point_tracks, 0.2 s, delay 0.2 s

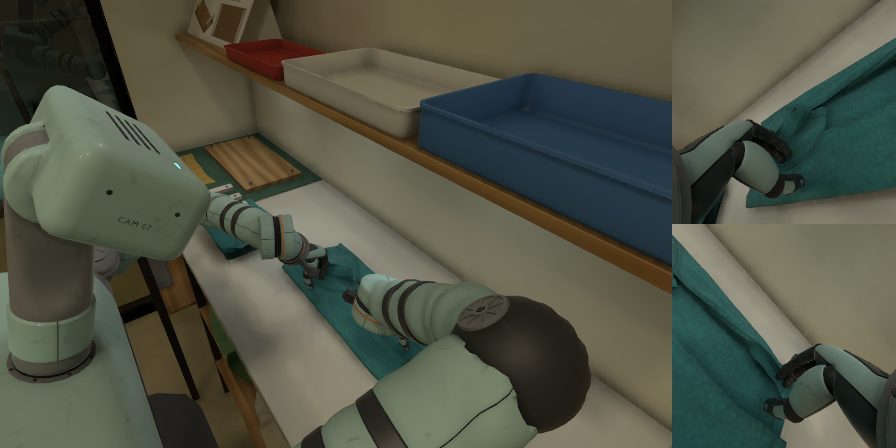R 145 215 710, 4 80 59, 82 -37 44, 26, tips 13 20 104, 18 59 106, 3 59 105. L -44 122 839, 1 82 57, -50 50 -71, 26, tips 13 -20 105, 18 -58 105, 4 -59 105. Base. Camera 609, -1 -82 -57
0: (419.3, 294.0, 0.639)
1: (404.3, 345.4, 0.700)
2: (422.4, 333.0, 0.720)
3: (0.013, 0.020, 0.104)
4: (0.018, 0.059, 0.106)
5: (0.003, 0.059, 0.105)
10: (312.5, 234.6, 0.770)
11: (309.2, 285.1, 0.823)
12: (320.5, 272.5, 0.855)
13: (0.013, -0.020, 0.105)
14: (0.018, -0.058, 0.105)
15: (0.004, -0.059, 0.105)
base: (0.000, 0.000, 0.000)

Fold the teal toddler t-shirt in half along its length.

0: (414.9, 294.1, 0.630)
1: (400.1, 346.1, 0.691)
2: (418.4, 333.6, 0.711)
3: (0.013, 0.020, 0.105)
10: (307.7, 235.5, 0.757)
11: (304.6, 286.8, 0.809)
12: (316.2, 274.0, 0.842)
14: (0.018, -0.059, 0.105)
